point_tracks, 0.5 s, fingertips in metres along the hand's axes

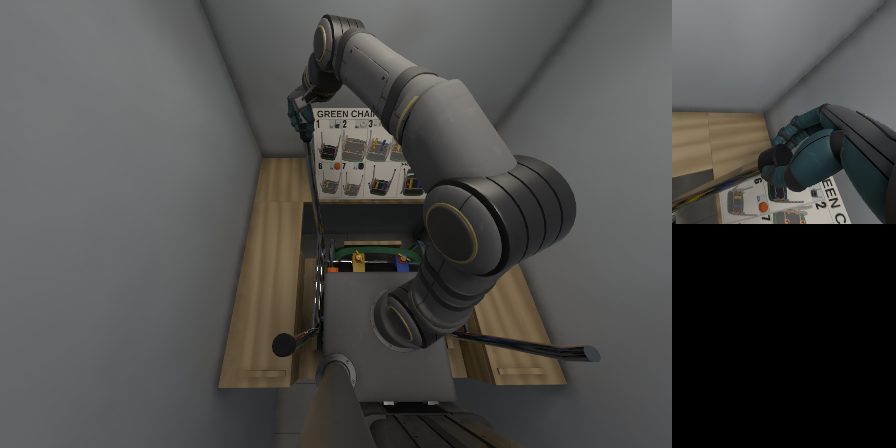R -75 -222 526, -1 53 85, -65 -64 40, 23, tips 13 21 104, 20 56 105, 5 58 105. Base. Head 0 62. Camera 834, 0 -47 -88
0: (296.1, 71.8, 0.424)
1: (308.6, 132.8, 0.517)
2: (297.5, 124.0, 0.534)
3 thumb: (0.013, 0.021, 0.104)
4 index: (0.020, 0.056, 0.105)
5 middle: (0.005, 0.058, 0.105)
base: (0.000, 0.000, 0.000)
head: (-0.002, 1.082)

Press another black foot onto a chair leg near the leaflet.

0: (297.0, 78.1, 0.434)
1: (307.1, 135.2, 0.530)
2: (300.1, 129.5, 0.541)
3 thumb: (0.013, 0.030, 0.102)
4 index: (0.020, 0.053, 0.104)
5 middle: (0.005, 0.049, 0.103)
